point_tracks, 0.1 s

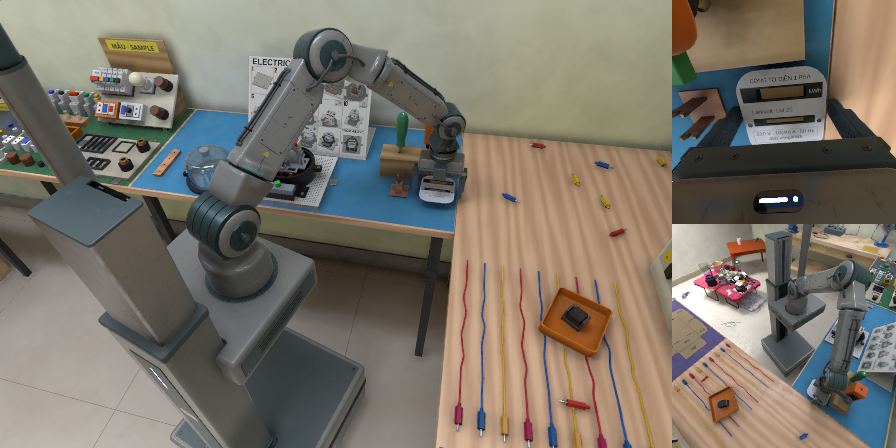R 279 -90 1177, 6 70 72, 97 14 -21, 108. Base. Camera 824, -6 -69 -72
0: (441.2, 155.2, 1.091)
1: (412.8, 187.7, 1.191)
2: (459.9, 193.2, 1.164)
base: (0.000, 0.000, 0.000)

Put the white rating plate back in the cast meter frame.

0: (441.2, 155.2, 1.091)
1: (416.4, 188.1, 1.189)
2: (456.1, 192.8, 1.166)
